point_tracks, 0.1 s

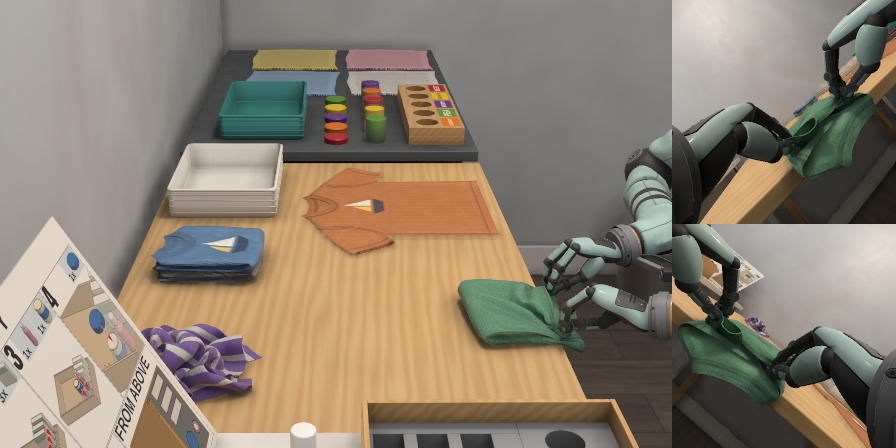R 334 97 1377, -64 77 8, -73 -57 -36, 0, tips 15 38 102, 19 48 106, 3 43 104. L 330 143 1272, -59 54 60, 71 71 5, 0, tips 15 -40 102, 17 -49 106, 3 -41 103. Base. Camera 662, 0 -92 -40
0: (605.7, 226.5, 1.368)
1: (557.9, 290.3, 1.381)
2: (549.4, 283.1, 1.374)
3: (0.015, 0.038, 0.102)
4: (0.019, 0.048, 0.106)
5: (0.003, 0.043, 0.104)
10: (636.6, 281.7, 1.200)
11: (574.4, 329.6, 1.273)
12: (564.6, 319.7, 1.272)
13: (0.015, -0.040, 0.102)
14: (0.017, -0.049, 0.106)
15: (0.003, -0.041, 0.103)
base: (0.000, 0.000, 0.000)

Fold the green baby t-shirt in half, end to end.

0: (604.6, 225.7, 1.367)
1: (558.4, 291.0, 1.382)
2: (546.6, 281.0, 1.372)
3: (0.013, 0.027, 0.104)
4: (0.018, 0.051, 0.105)
5: (0.004, 0.052, 0.105)
10: (635.1, 280.2, 1.201)
11: (575.0, 330.2, 1.273)
12: (561.1, 316.2, 1.272)
13: (0.012, -0.026, 0.105)
14: (0.018, -0.052, 0.106)
15: (0.003, -0.052, 0.106)
